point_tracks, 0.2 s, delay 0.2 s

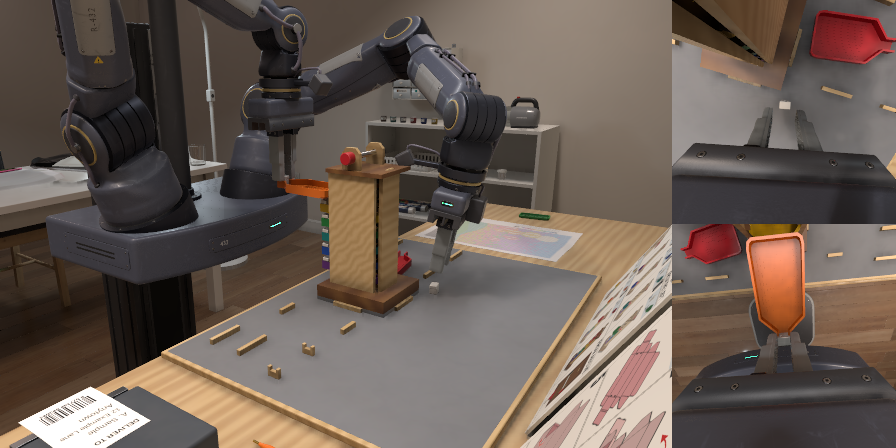R -87 -86 897, 0 96 28, -58 22 -78, 16. L 163 56 839, -15 93 34, 41 -26 88, 29. Base. Camera 354, -1 -96 -28
0: (280.6, 97.5, 0.864)
1: (289.5, 169.7, 0.911)
2: (275.4, 172.9, 0.883)
10: (456.9, 186.0, 0.797)
11: (443.0, 254.4, 0.860)
12: (435.6, 264.3, 0.817)
base: (0.000, 0.000, 0.000)

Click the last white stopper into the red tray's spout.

0: (294.3, 98.4, 0.848)
1: (300.0, 172.5, 0.889)
2: (292.2, 174.4, 0.874)
10: (451.8, 205.1, 0.810)
11: (438.5, 271.3, 0.872)
12: (431.4, 281.9, 0.829)
